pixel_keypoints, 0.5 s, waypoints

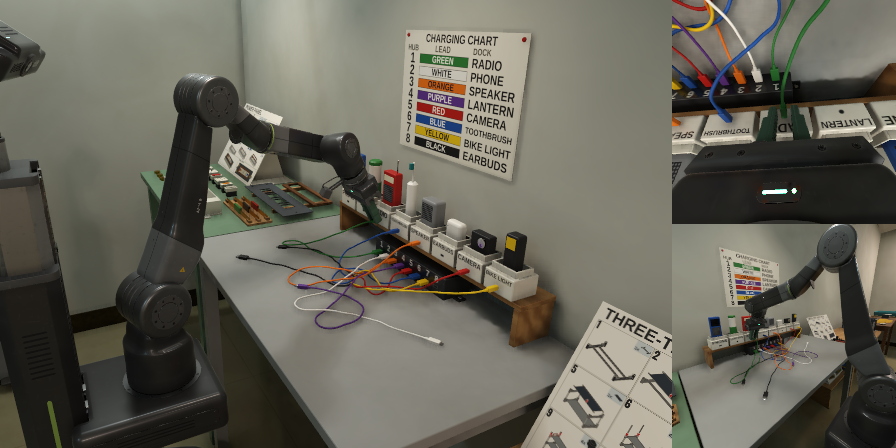R 103 -19 1427, 41 75 53, -47 -32 82, 19. Base. Camera 610, 1 -93 -36

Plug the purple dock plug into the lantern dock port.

R512429468532485477519479478 B500500500
